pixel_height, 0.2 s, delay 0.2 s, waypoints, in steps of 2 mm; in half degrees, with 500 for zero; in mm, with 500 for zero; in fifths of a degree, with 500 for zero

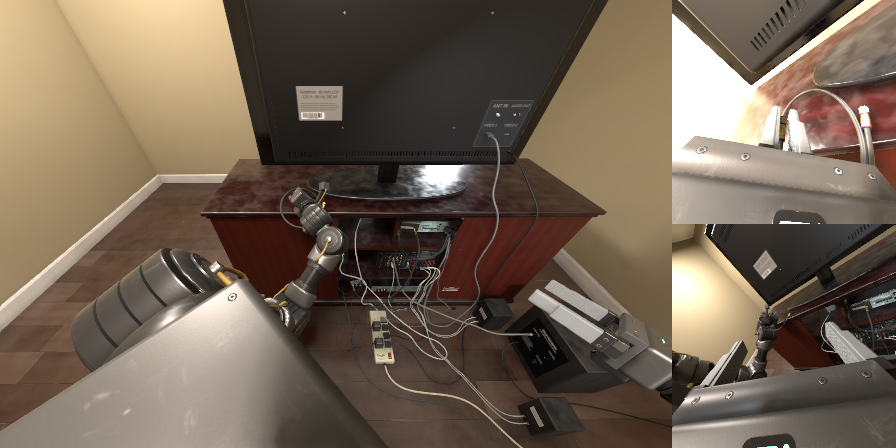R 345 324 197, -51 7 85, 79 43 44, 110. L -128 449 675, -35 17 92, 62 78 10, 12. Head 45 41. Camera 1160, 0 66 75, 100 0 0

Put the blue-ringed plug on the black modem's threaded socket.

R549293418 L311197352499504535489 E501500
